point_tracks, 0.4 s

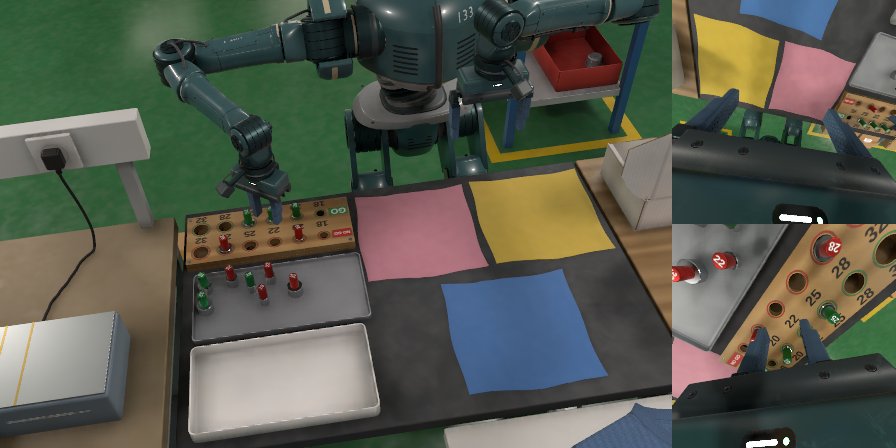R -142 -21 1432, 7 69 72, -86 -33 40, 40. L 272 -173 1234, 7 70 72, -99 15 -5, 110. Base. Camera 1097, -7 -69 -72
0: (257.7, 170.0, 1.345)
1: (278.4, 217.6, 1.420)
2: (254.8, 208.2, 1.444)
10: (492.6, 69.0, 1.149)
11: (451.1, 131.7, 1.231)
12: (521.9, 120.9, 1.238)
base: (0.000, 0.000, 0.000)

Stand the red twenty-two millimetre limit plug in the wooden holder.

0: (255.6, 201.5, 1.290)
1: (277.3, 249.4, 1.364)
2: (252.7, 239.2, 1.388)
10: (492.7, 69.1, 1.148)
11: (451.1, 131.7, 1.231)
12: (521.9, 121.0, 1.238)
